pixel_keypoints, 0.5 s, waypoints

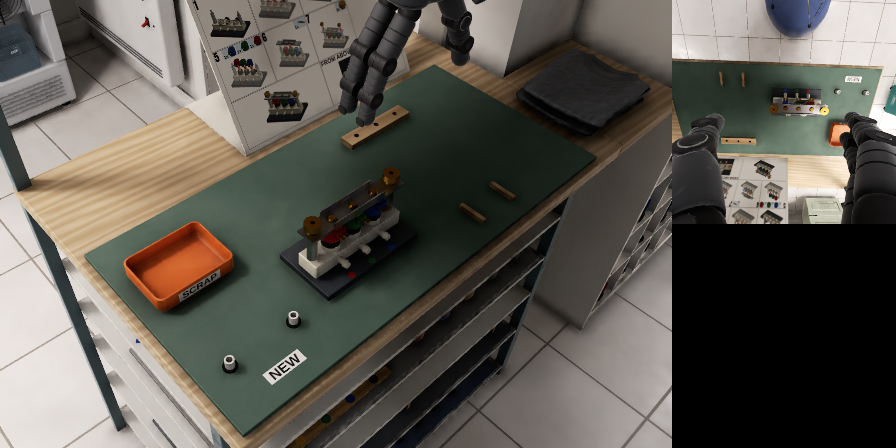R 92 -180 825, -4 69 72, -75 46 -48, 152, tips 0 -92 177, 15 90 178, -15 90 178. Base. Camera 785, 4 -69 -72

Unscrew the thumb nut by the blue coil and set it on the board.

R587143502 B503421557
